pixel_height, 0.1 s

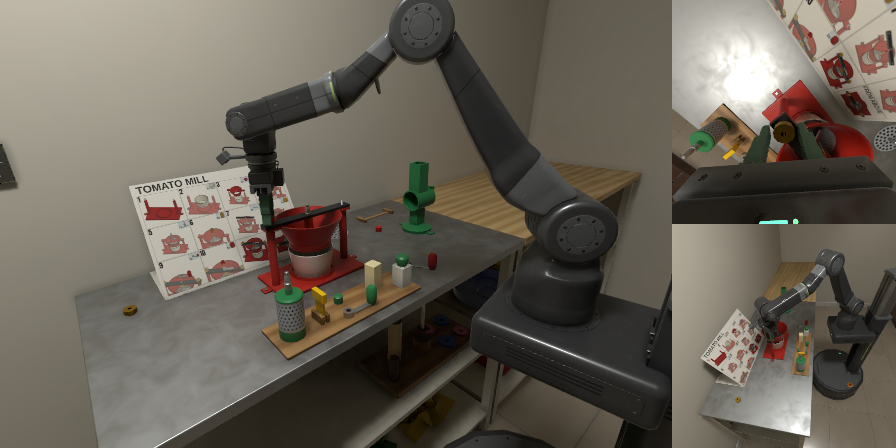R -173 281 793, 0 100 0, -4 0 100, 38. Base. Camera 475, -2 36 93, 100 4 0

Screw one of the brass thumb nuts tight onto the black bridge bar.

R267216193501446501500 B500500500
